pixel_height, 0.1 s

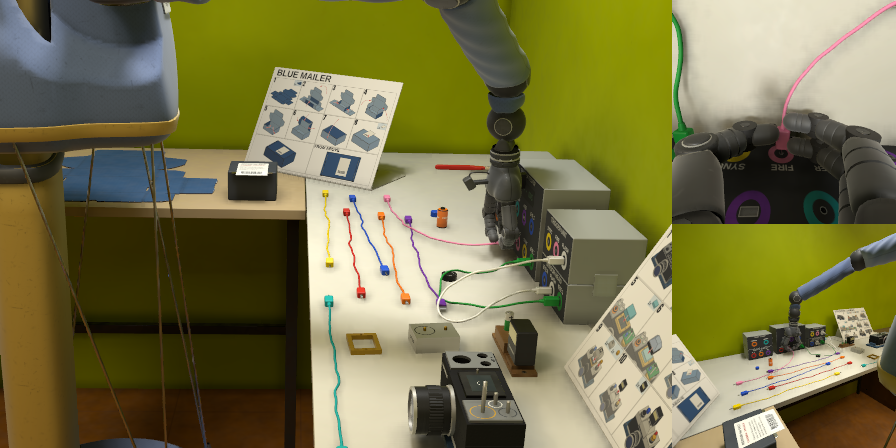R 366 610 1781, 6 99 8, -9 -7 99, 6, tips 0 -17 158, 15 8 160, -15 15 160. Base. Camera 640, 1 31 95, 100 -3 0

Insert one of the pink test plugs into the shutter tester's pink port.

R504242030500500500494t500525483i500478485m500478487 B500500500
